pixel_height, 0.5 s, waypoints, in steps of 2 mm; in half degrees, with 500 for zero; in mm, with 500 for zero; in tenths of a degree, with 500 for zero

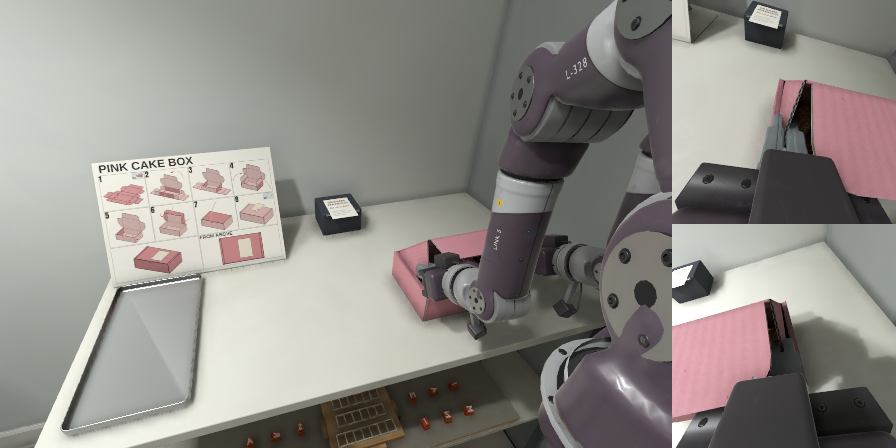R 396 445 587, -20 49 85, 98 5 20, 2. L 182 448 535, -20 49 85, 96 -5 26, 7. Base. Camera 1418, 0 53 85, 100 1 0

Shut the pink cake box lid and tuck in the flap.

R519260478516495494520 L422278476511504513493 B500500500
